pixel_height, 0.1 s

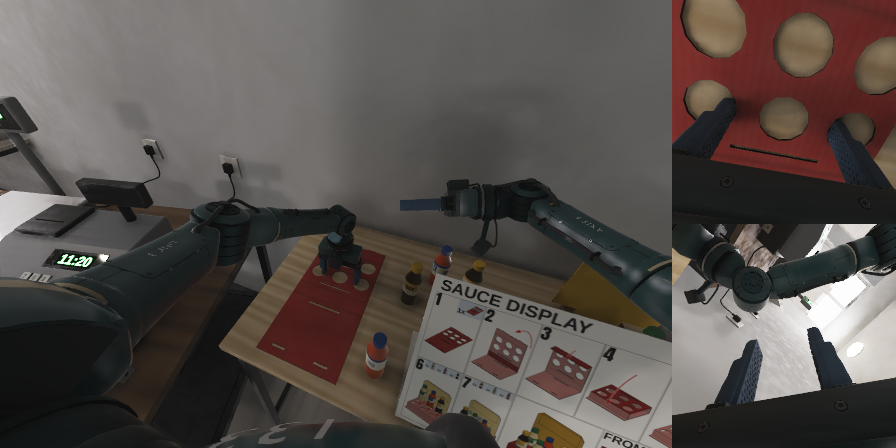R 146 320 446, -95 21 24, -32 -56 -76, 45. L 12 613 506, 1 100 1, 92 0 -39, 90. Base. Camera 626, 0 64 77, 100 0 0

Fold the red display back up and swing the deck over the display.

R406204306500500500500 L339274010500500500493
